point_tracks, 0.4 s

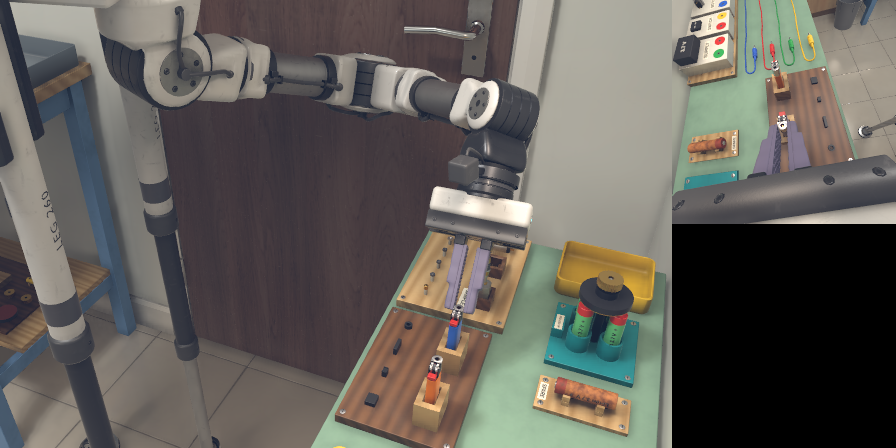R 141 87 781, -23 97 -9, -94 -20 29, 10. Camera 606, 0 -82 -57
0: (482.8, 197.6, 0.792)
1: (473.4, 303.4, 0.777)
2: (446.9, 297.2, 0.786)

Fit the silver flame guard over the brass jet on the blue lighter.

0: (482.9, 197.5, 0.792)
1: (477.8, 304.3, 0.776)
2: (442.6, 296.1, 0.787)
